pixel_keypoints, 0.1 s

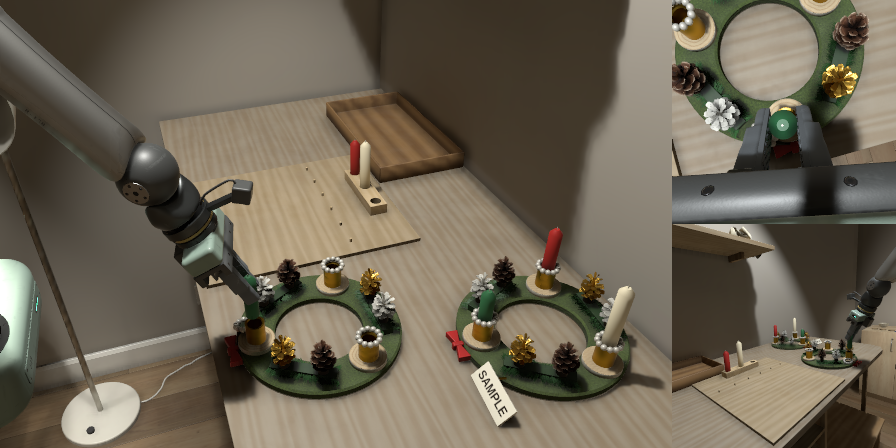R -124 92 850, 48 68 55, 12 57 -81, 20. Camera 1572, -1 -82 -57

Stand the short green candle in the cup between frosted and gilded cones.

R363516504413587502413611506
